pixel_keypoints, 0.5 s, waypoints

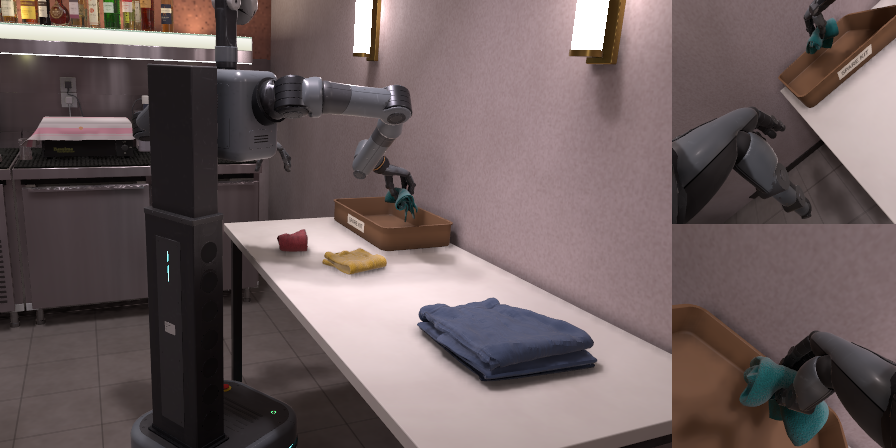R 230 -104 2158, 22 91 35, 88 -34 34, 17, tips 11 30 123, 25 61 125, 6 66 125, -14 63 122. L -240 -211 2291, -5 97 25, -95 4 -31, 96, tips 17 13 122, 29 -106 123, 6 -107 125, -18 -107 121. Base. Camera 1367, 4 -97 -25

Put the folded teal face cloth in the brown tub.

R557427515563473517568469514t508520494i499490497m500495498r500497499 L437368500421416500451416500t500500501i500500500m500500500r500501500
